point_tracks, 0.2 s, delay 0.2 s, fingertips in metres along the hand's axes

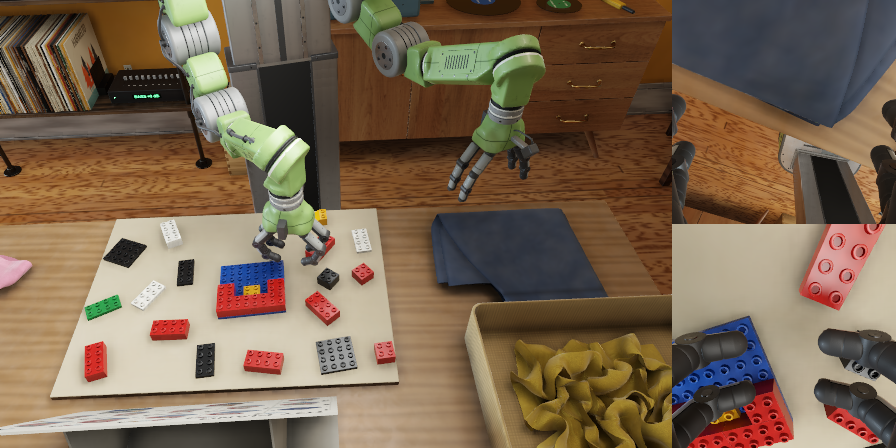R -84 64 1028, 2 70 71, 98 11 -14, 41, tips 18 -29 131, 18 28 131, -18 28 131, -18 -27 130. L 306 -90 1045, 2 71 71, -90 32 -29, 126, tips 18 74 147, 18 -74 147, -18 -74 147, -18 74 147. Base. Camera 824, -2 -71 -71
0: (287.3, 211.4, 0.942)
1: (277.5, 253.3, 1.032)
2: (307.8, 257.1, 1.023)
3 thumb: (0.018, -0.029, 0.131)
4 index: (0.018, 0.028, 0.131)
5 middle: (-0.018, 0.028, 0.131)
6 ring: (-0.018, -0.027, 0.130)
10: (499.8, 128.3, 0.960)
11: (457.2, 189.1, 1.023)
12: (516.7, 167.9, 1.066)
13 thumb: (0.018, 0.074, 0.147)
14 index: (0.018, -0.074, 0.147)
15 middle: (-0.018, -0.074, 0.147)
16 ring: (-0.018, 0.074, 0.147)
base: (0.000, 0.000, 0.000)

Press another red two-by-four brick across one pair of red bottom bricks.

0: (313.5, 190.3, 0.975)
1: (304.2, 228.7, 1.073)
2: (328.7, 240.5, 1.048)
6 ring: (-0.018, -0.029, 0.130)
10: (500.0, 128.4, 0.960)
11: (457.4, 189.2, 1.023)
12: (516.9, 168.0, 1.066)
